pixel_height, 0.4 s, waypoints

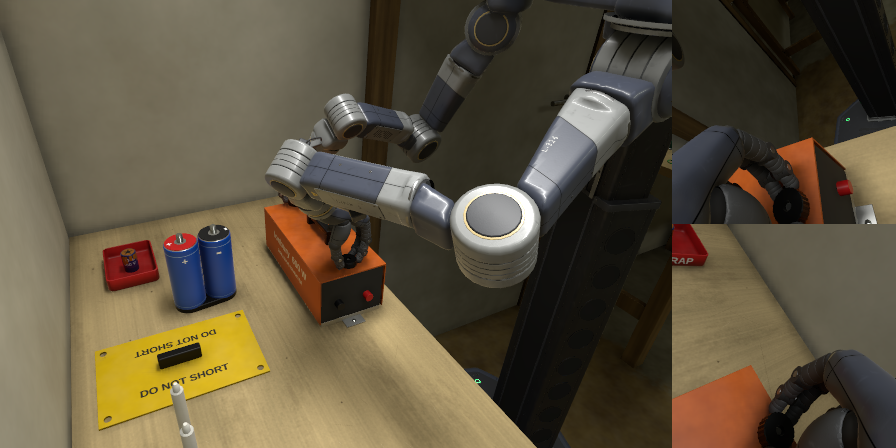R -80 483 916, -1 100 0, -84 -1 55, 24, tips 15 27 124, 24 66 125, 6 66 125, -11 43 56, -22 42 51. L 34 484 687, 0 100 0, -69 0 -73, 23, tips 14 -27 124, 24 -66 125, 6 -66 125, -10 -43 56, -22 -41 51. Base. Camera 611, 1 51 86, 100 -3 0

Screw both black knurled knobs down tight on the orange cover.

R294197128500489500499t500499500i500501500m500501500r500500500l501499500 L348257127500489500499t501501500i500499500m500499500r500501500l500500500 B500500500
